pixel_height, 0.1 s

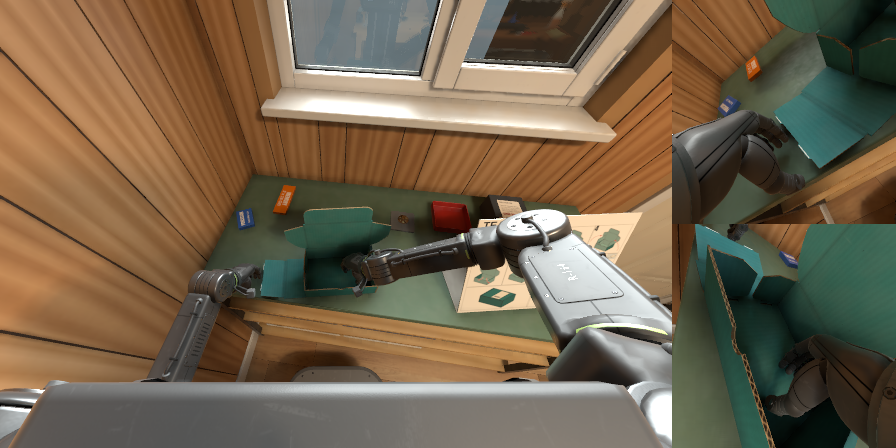R 51 704 308, 3 100 -5, -62 6 78, 39, tips 12 14 104, 18 65 105, 3 65 105, -10 65 102, -23 67 92. L -253 693 273, 7 99 -11, -7 -11 -99, 47, tips 12 -10 104, 18 -69 105, 4 -69 106, -10 -69 102, -23 -71 92. Base. Head 0 54. Camera 720, 0 81 59, 100 0 0

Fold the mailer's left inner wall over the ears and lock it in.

R351276006498500498505t500500500i500503501m500506502l500500500 L257283026500500500501t500500500i500500500m500500500r500500500 B500500500 E500500
